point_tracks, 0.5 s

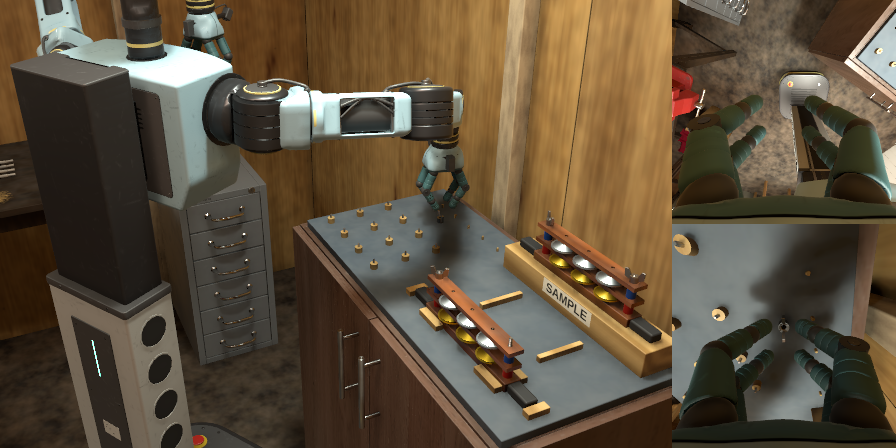R 233 -53 1666, 2 88 48, 98 -12 17, 21, tips 19 -19 131, 19 19 131, -19 19 131, -19 -19 131. L -282 -333 1662, 2 88 48, 82 26 -52, 40, tips 18 28 131, 19 -28 131, -19 -28 131, -19 28 131. Base. Camera 831, -2 -88 -48
0: (442.9, 148.9, 1.609)
1: (431.5, 200.3, 1.662)
2: (449.3, 198.1, 1.670)
3: (0.019, -0.019, 0.131)
4: (0.019, 0.019, 0.131)
5: (-0.019, 0.019, 0.131)
6: (-0.019, -0.019, 0.131)
10: (200.8, 16.9, 1.604)
11: (216.7, 74.0, 1.646)
12: (196.9, 69.6, 1.677)
13: (0.018, 0.028, 0.131)
14: (0.019, -0.028, 0.131)
15: (-0.019, -0.028, 0.131)
16: (-0.019, 0.028, 0.131)
base: (0.000, 0.000, 0.000)

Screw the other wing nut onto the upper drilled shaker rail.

0: (442.3, 157.5, 1.619)
1: (431.1, 208.3, 1.672)
2: (449.0, 206.1, 1.679)
6: (-0.019, -0.020, 0.131)
16: (-0.019, 0.029, 0.131)
